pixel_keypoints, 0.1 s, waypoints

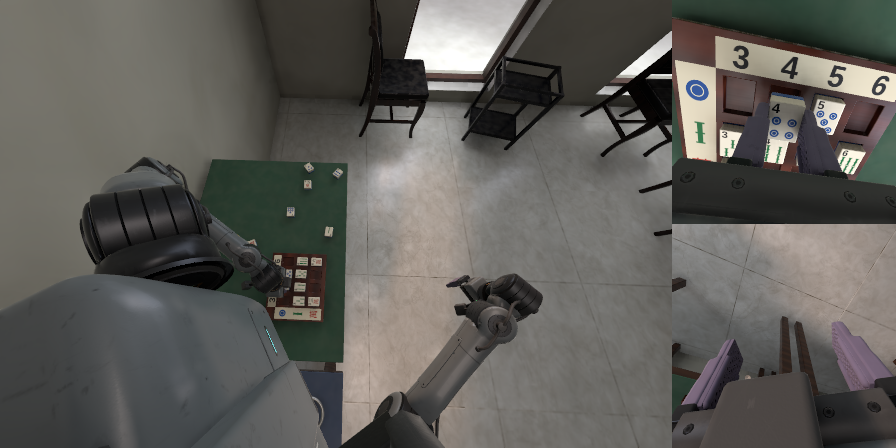R 384 226 674, 0 36 93, 51 80 -31, 94. L -198 228 836, 0 36 93, 3 -93 36, 31. Base. Head 59 69. Camera 928, 0 -36 -93

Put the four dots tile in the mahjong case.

R651607500 L439585503447586496447595509 B500500500 E498500
